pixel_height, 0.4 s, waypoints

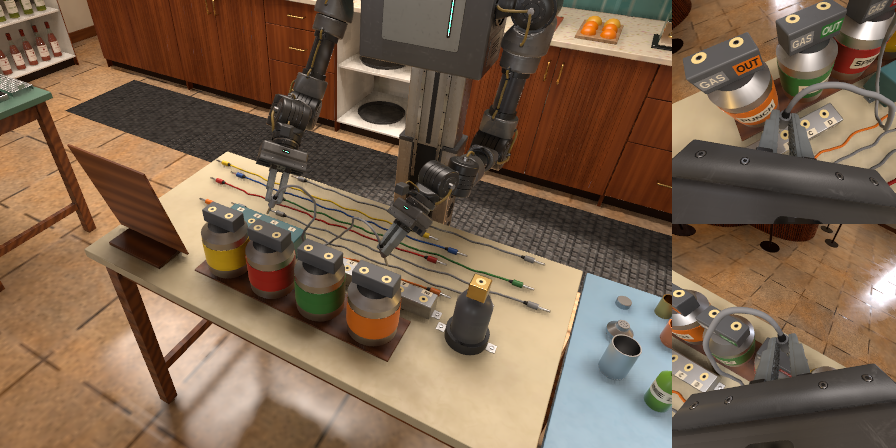R -141 660 906, -17 58 -79, -92 -38 -8, 15. L 120 783 867, -61 65 -46, -39 26 88, 14. Base. Camera 935, 0 63 77, 100 0 0

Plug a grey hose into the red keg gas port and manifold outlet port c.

R273202272489505467485 L371249132513498524486 B500500500
